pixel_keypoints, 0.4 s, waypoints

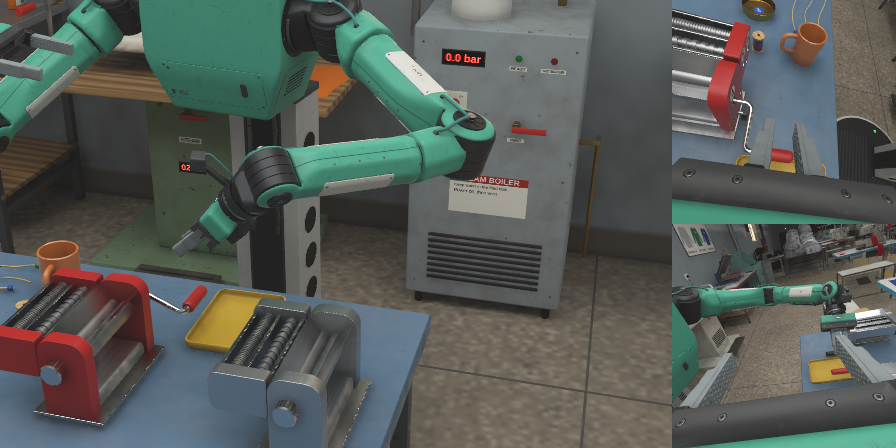R -473 -272 1583, 97 23 -8, -18 49 -85, 110. L -240 31 1523, -69 48 54, 29 -49 82, 21. Camera 872, 0 -89 -45

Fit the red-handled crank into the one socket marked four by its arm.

done
